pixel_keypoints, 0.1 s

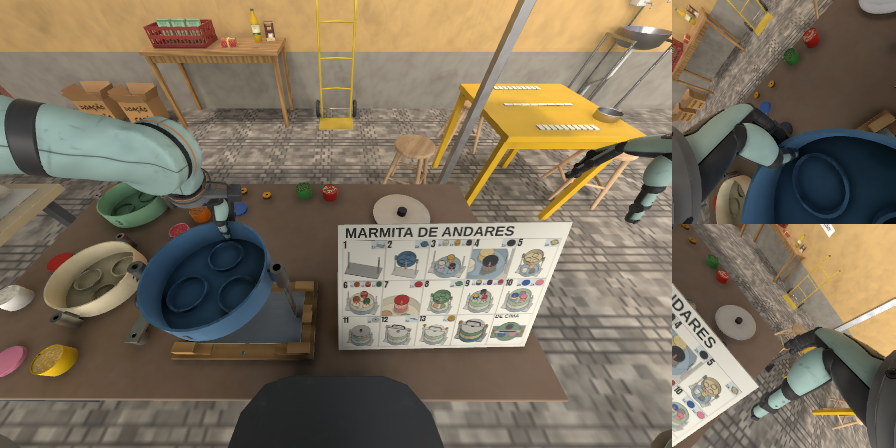R 408 -48 344, 0 64 77, -17 -76 63, 81, tips 13 -10 103, 18 89 104, 3 90 105. L -211 15 444, 0 84 54, 12 54 -83, 0, tips 12 -30 104, 17 -40 104, 4 -41 104. Base. Head 0 43. Camera 574, 0 -63 -78

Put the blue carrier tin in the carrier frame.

R856333500t500500500i500500500m500500500 L378430523394519518396510518t501476490i499517490m500510494 B500500500
